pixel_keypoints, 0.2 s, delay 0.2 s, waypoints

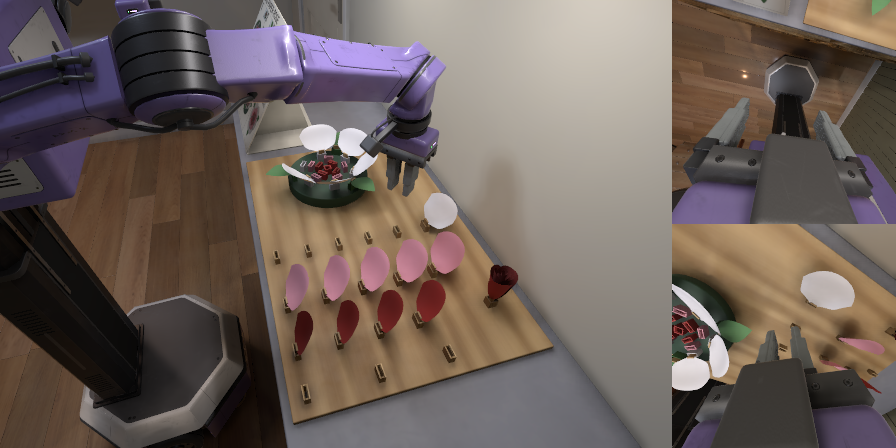R 121 -74 705, 4 68 73, 81 41 -42, 21. L -356 -315 744, 1 71 71, 30 67 -68, 94. Base. Camera 557, -1 -71 -71

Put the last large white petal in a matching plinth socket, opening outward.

R587396522575463523585484509 L296159500
